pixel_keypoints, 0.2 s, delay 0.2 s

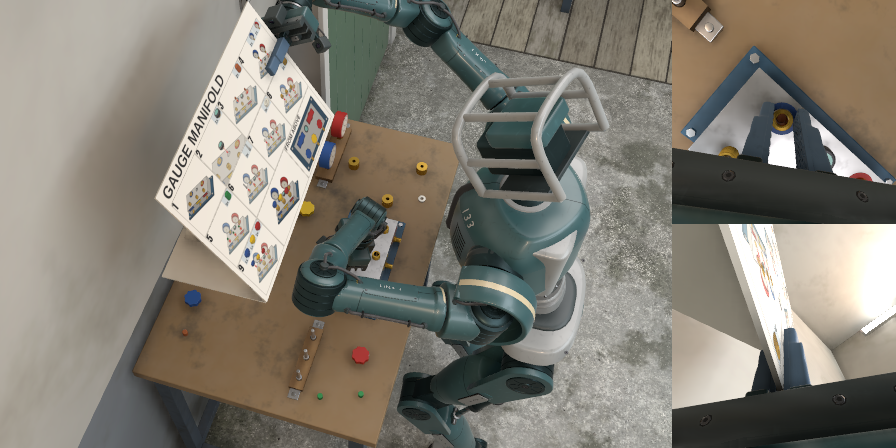R -118 -275 1527, -27 82 -51, 83 -7 -56, 3. L 10 99 1968, -28 57 78, -22 -82 52, 21. Base. Camera 1784, -1 -53 -85

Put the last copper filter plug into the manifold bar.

R453195500428267498437265500 L489531490473561492477588490
